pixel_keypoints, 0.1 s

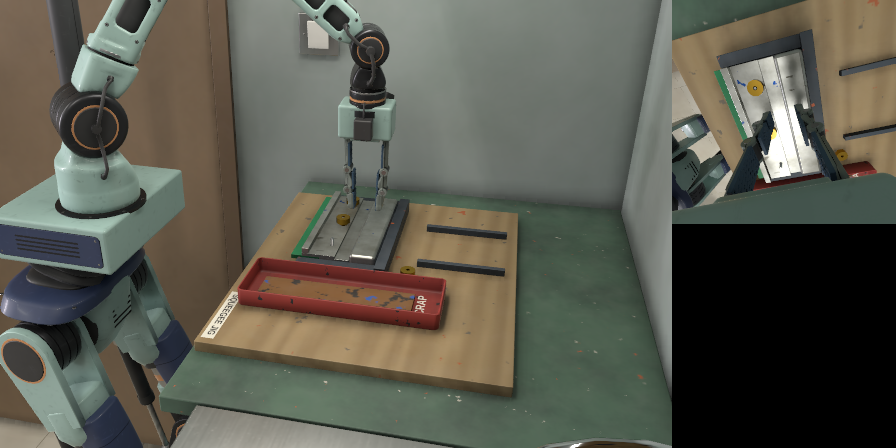R 55 -51 1349, 0 89 45, 98 9 -18, 38. Base. Camera 644, 0 -90 -44

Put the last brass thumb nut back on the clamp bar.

R540378473522473466553468483 B500500500
